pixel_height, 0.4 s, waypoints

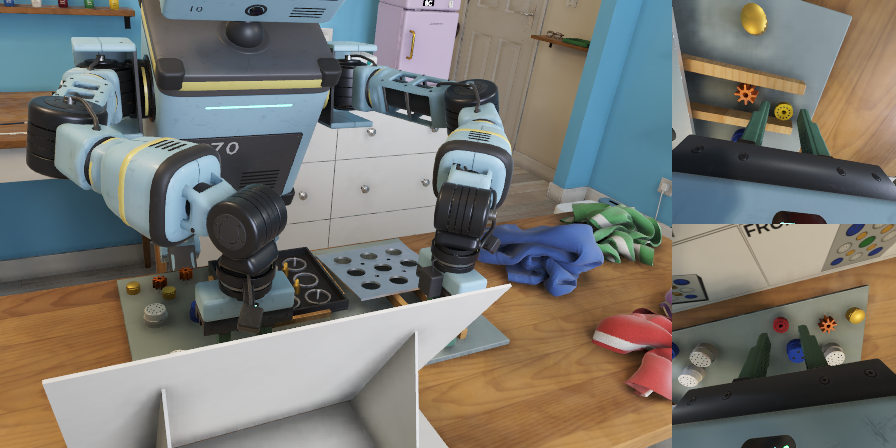R -82 499 579, -2 100 0, -91 -2 -41, 38. L 207 531 724, 1 100 0, 41 -1 -91, 38. Base. Camera 557, 4 44 90, 100 -8 0

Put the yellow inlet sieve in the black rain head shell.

R242363058 L439330024500500500474 B500500500
